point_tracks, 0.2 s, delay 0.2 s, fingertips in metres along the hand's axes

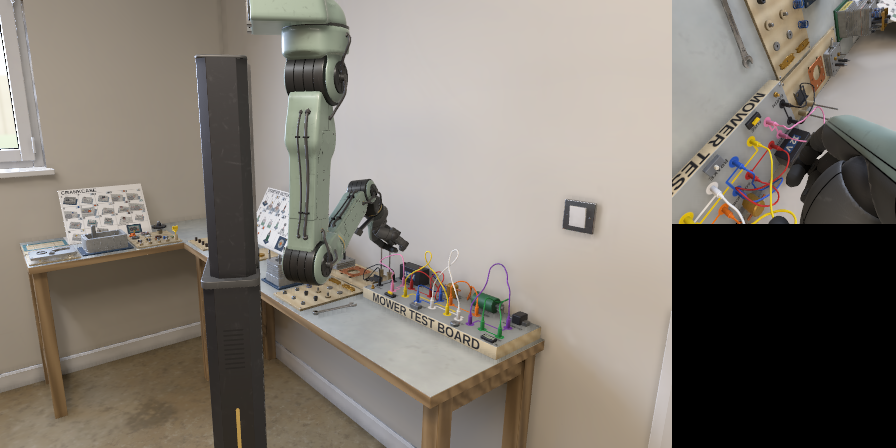R 206 83 1504, 78 61 14, -29 15 94, 21, tips 23 29 129, 22 84 130, 8 53 90, -14 48 80. Base. Camera 671, 0 -97 -23
0: (371.3, 226.3, 1.487)
1: (403.6, 248.8, 1.485)
2: (398.1, 250.2, 1.523)
3 thumb: (0.023, 0.029, 0.129)
4 index: (0.022, 0.084, 0.130)
5 middle: (0.008, 0.053, 0.090)
6 ring: (-0.014, 0.048, 0.080)
base: (0.000, 0.000, 0.000)

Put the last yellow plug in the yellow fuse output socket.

0: (384.4, 218.5, 1.482)
1: (418.0, 240.1, 1.470)
2: (413.1, 242.1, 1.509)
6 ring: (-0.014, 0.048, 0.079)
